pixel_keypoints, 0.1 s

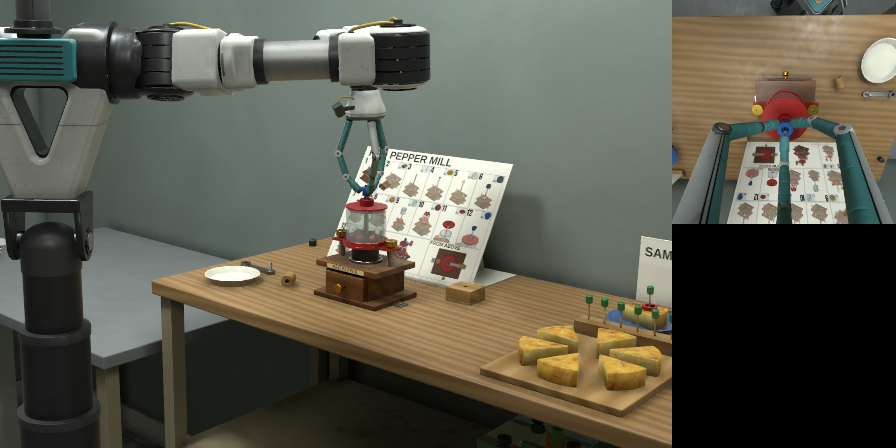R 64 -75 1890, 3 97 23, -31 -21 93, 18, tips 0 -14 199, 14 9 199, -13 8 199. Base. Camera 566, 1 -98 -21

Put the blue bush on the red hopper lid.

R529367501532454505528451498t501508498i485493495m512495496
